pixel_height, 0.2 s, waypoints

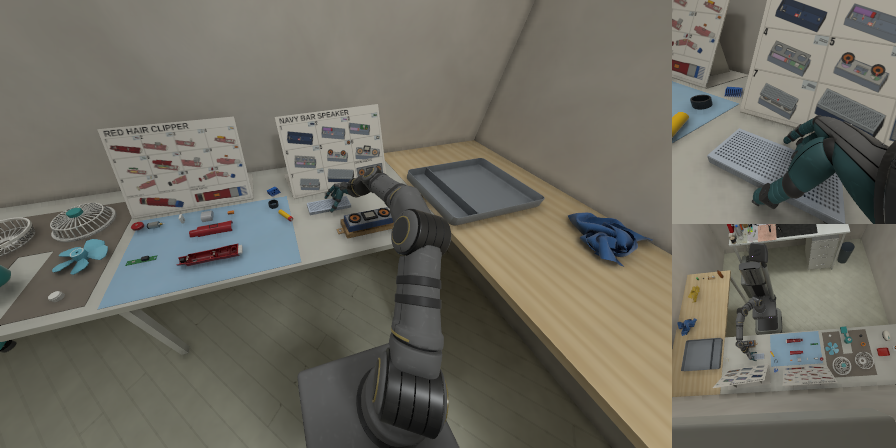R -25 532 665, -57 81 -16, -28 0 96, 48, tips 13 -2 104, 13 81 106, 5 36 62. Base. Head -16 44. Camera 549, 0 70 72, 100 0 0

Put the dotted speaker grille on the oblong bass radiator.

R328202016500500500499t500500500i500500500m500500500 B500500500
